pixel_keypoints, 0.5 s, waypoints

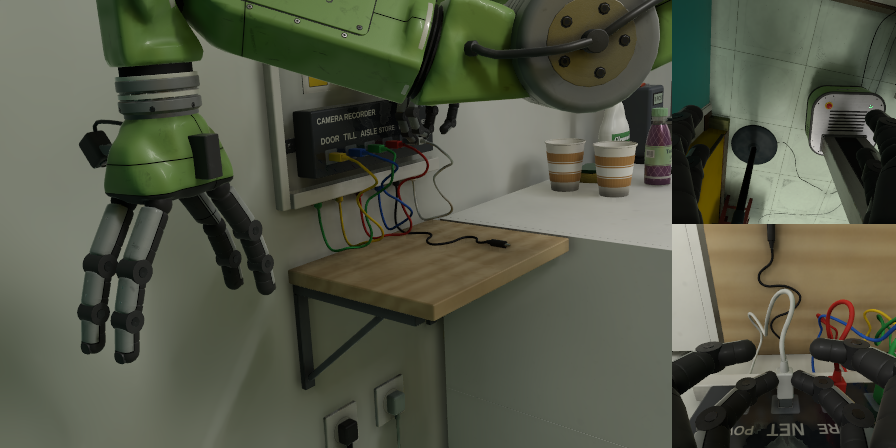R 162 -156 1271, 7 97 24, -70 22 -69, 38, tips 18 -27 131, 18 27 131, -18 13 145, -18 -13 144. L -117 64 558, 7 97 24, 56 -24 79, 126, tips 18 74 147, 18 -74 147, -18 -74 147, -18 74 147. Base. Camera 353, -7 -97 -24

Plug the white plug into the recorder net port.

R580265507593363509572371506t500500500i500500500m500482492r500518492 L330394500 B500500500
